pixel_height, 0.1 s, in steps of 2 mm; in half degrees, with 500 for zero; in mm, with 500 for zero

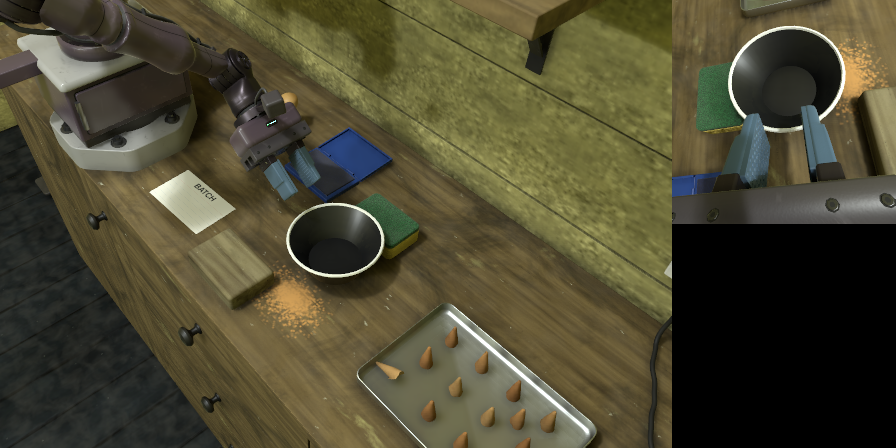R -47 592 620, 53 59 -61, -76 1 -65, 30. Camera 1493, 1 74 67, 100 -1 0

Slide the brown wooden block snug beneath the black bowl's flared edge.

R263189445499501500500
